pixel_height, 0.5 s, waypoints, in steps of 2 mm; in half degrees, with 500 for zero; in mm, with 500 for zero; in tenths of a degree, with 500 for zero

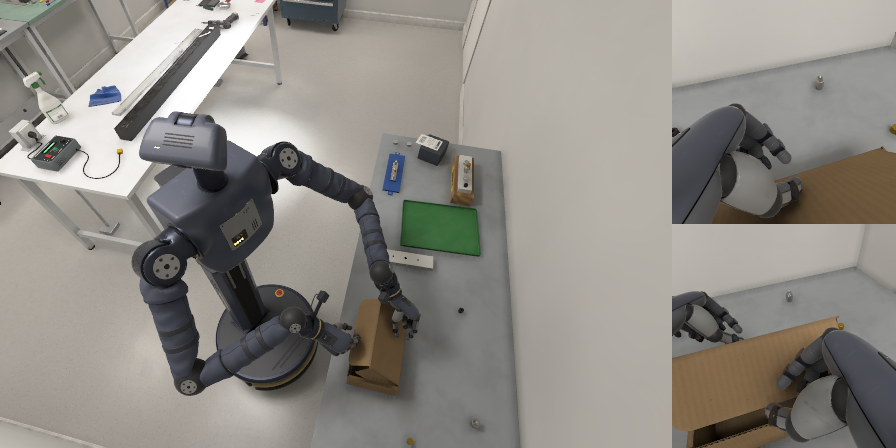R 59 1091 384, 47 77 44, 68 0 -73, 8, tips 15 30 124, 15 62 125, 6 44 74, -10 40 66, -21 39 60. L 219 1133 390, -13 83 -55, -97 0 23, 7, tips 15 -32 124, 15 -64 125, 7 -43 74, -10 -40 66, -21 -39 59. Base. Camera 2126, 0 81 59, 100 -1 0

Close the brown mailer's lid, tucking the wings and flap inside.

R355333509500508500502t500500500i499504501m500500500r500501499l500500500 L401334495500500500502t499502501i500500500m500500499r500500499l501500500 B500500500
